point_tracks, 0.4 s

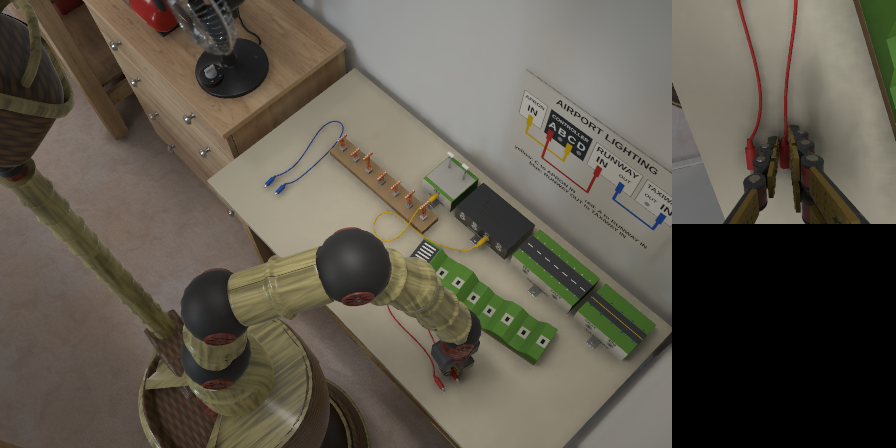R 262 328 1558, 8 46 89, 86 -48 17, 10. Base. Camera 1571, -8 -45 -89
0: (453.1, 351.3, 1.452)
1: (443.9, 370.0, 1.555)
2: (454.9, 363.1, 1.560)
base: (0.000, 0.000, 0.000)

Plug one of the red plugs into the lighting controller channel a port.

0: (457.1, 336.7, 1.416)
1: (449.6, 355.9, 1.520)
2: (456.5, 350.6, 1.524)
